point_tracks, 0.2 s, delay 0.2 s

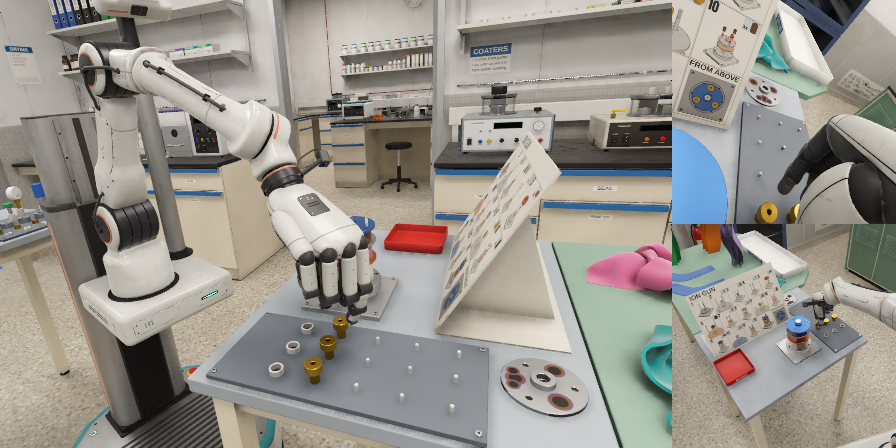R 3 125 596, 7 94 33, 66 20 -72, 21, tips 21 37 177, 22 97 178, 9 62 105, -14 57 94, -30 55 85. Base. Camera 373, -7 -94 -33
0: (331.2, 231.5, 0.557)
1: (328.6, 299.0, 0.611)
2: (346.3, 308.5, 0.582)
3: (0.021, 0.037, 0.177)
4: (0.022, 0.097, 0.178)
5: (0.009, 0.062, 0.105)
6: (-0.014, 0.057, 0.094)
7: (-0.030, 0.055, 0.085)
base: (0.000, 0.000, 0.000)

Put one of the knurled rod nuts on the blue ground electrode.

0: (332.3, 242.7, 0.562)
1: (329.6, 308.7, 0.616)
2: (347.0, 318.4, 0.587)
3: (0.021, 0.036, 0.177)
4: (0.021, 0.097, 0.178)
